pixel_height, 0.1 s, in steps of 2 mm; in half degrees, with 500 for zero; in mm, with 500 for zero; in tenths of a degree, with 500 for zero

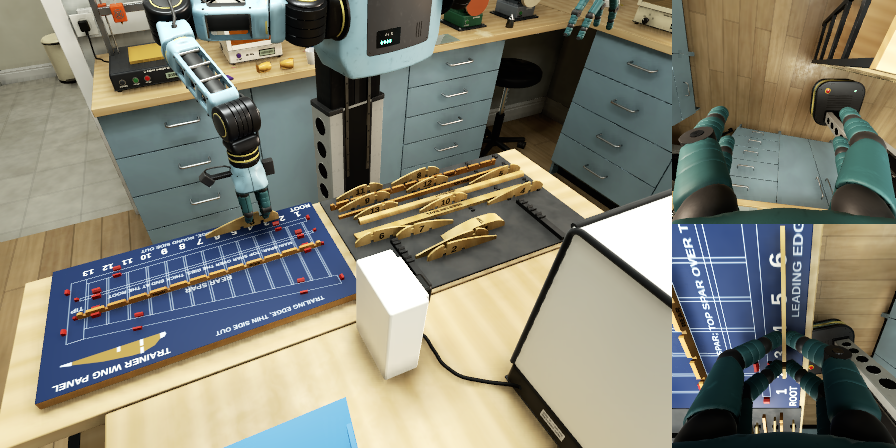R -189 572 694, 0 100 0, -38 0 92, 0, tips 19 -7 130, 19 7 131, -19 7 130, -19 -7 131. L 668 371 1199, 0 100 0, -83 0 -55, 112, tips 19 66 131, 19 -66 131, -19 -66 131, -19 66 131. Base. Camera 1482, -2 66 75, 100 3 0

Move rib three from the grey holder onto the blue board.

R255213455t500501500i500499500m500499500r500501500 L588027555 B500500500
